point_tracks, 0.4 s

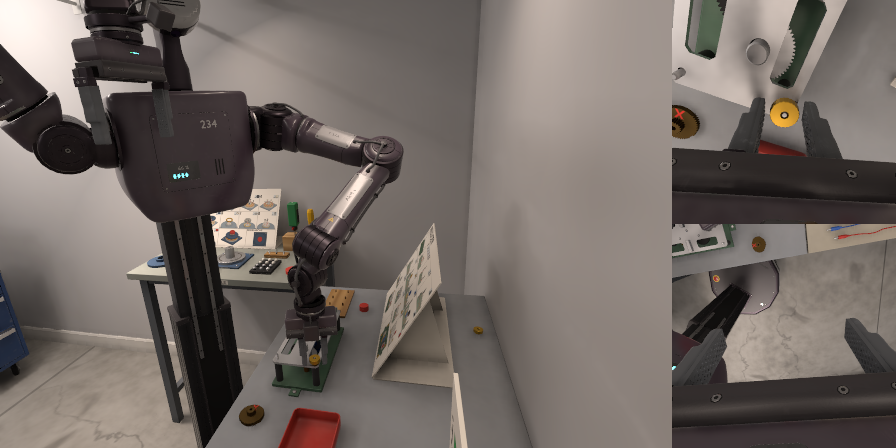R -298 -137 545, 5 95 30, -29 30 -91, 110. L -49 308 833, 5 95 30, 100 -7 4, 34. Base. Camera 622, -5 -95 -30
0: (117.7, 43.3, 0.509)
1: (167.0, 128.6, 0.604)
2: (97.6, 134.8, 0.486)
10: (309.6, 311.5, 0.796)
11: (325.3, 356.4, 0.834)
12: (301.7, 358.5, 0.832)
base: (0.000, 0.000, 0.000)

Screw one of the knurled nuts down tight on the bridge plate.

0: (117.6, 43.3, 0.509)
1: (167.0, 128.6, 0.604)
2: (97.5, 134.8, 0.486)
10: (310.3, 311.6, 0.798)
11: (321.5, 356.8, 0.835)
12: (306.7, 358.1, 0.834)
